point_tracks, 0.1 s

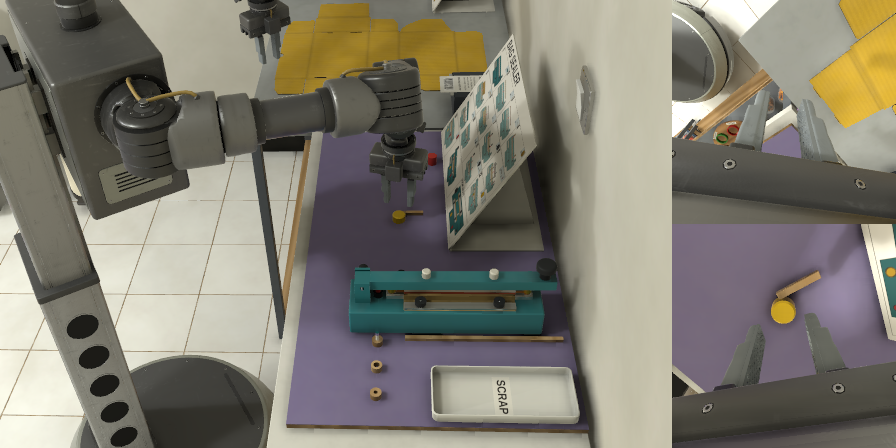R 132 -55 1741, 6 75 65, 95 17 -28, 40. L -161 -406 2002, 6 76 65, 82 -41 40, 28. Base. Camera 1973, -6 -76 -65
0: (397.6, 150.5, 1.662)
1: (384.3, 194.6, 1.749)
2: (411.8, 199.2, 1.732)
10: (262.8, 8.7, 1.924)
11: (276.9, 51.4, 2.012)
12: (259.8, 57.9, 1.992)
base: (0.000, 0.000, 0.000)

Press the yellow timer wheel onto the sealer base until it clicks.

0: (397.6, 155.3, 1.670)
1: (384.4, 199.0, 1.757)
2: (411.8, 203.7, 1.741)
10: (262.7, 8.7, 1.924)
11: (276.9, 51.4, 2.012)
12: (259.8, 57.9, 1.992)
